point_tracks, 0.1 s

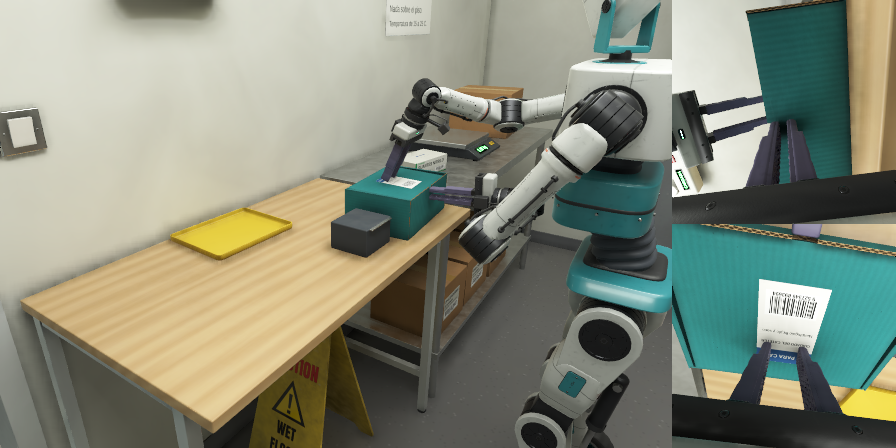R 157 -146 1407, -32 78 54, -52 33 -79, 36. L 279 -87 1353, -86 -13 50, 6 93 35, 10. Base. Camera 536, -1 -92 -38
0: (404.8, 137.6, 1.343)
1: (392.6, 171.1, 1.429)
2: (384.5, 175.8, 1.385)
10: (476.2, 196.7, 1.293)
11: (433.5, 197.5, 1.358)
12: (433.6, 187.3, 1.348)
base: (0.000, 0.000, 0.000)

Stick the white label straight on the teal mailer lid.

0: (405.8, 138.7, 1.342)
1: (393.8, 172.2, 1.429)
2: (385.8, 177.0, 1.385)
10: (475.8, 196.8, 1.294)
11: (433.2, 197.6, 1.359)
12: (433.2, 187.5, 1.348)
